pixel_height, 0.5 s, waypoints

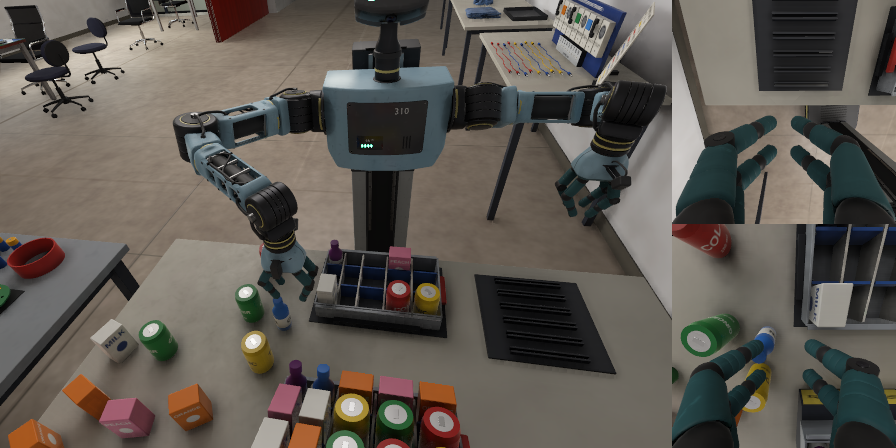R -131 569 455, 0 100 0, 99 0 -16, 42, tips 19 -29 131, 19 29 131, -19 29 131, -19 -28 131. L 485 473 565, 0 100 0, -98 0 18, 14, tips 18 15 131, 19 -15 131, -19 -16 131, -19 15 131. Base. Camera 703, -4 66 75, 100 6 0

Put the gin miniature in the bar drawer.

R272299125500501500499t500500500i500500500m500500500r500501500 L578205230499500499501t500500499i500500500m500500500r500500500 B500500500
